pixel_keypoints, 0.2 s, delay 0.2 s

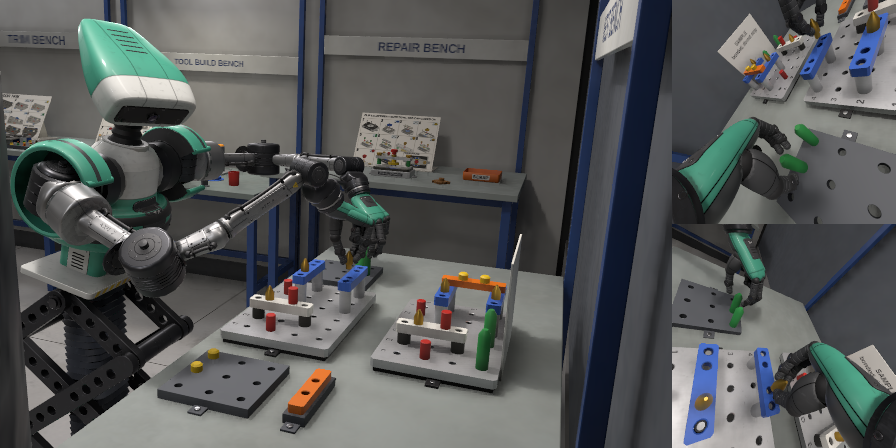R 27 68 1344, 1 96 28, 82 -16 55, 10, tips 15 34 124, 23 59 125, 6 57 125, -10 43 56, -22 42 51. L 75 64 1611, -3 97 24, -57 -21 80, 37, tips 15 -21 125, 23 -73 126, 7 -73 126, -10 -40 66, -22 -40 59. Base. Camera 504, 4 -97 -24

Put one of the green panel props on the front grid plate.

R512471502508555504516552500t500515495i499492497m499493497r500500500l501499501 L531468500523534498535541502t499500500i500500500m500500500r500500500l500500500 B500500500
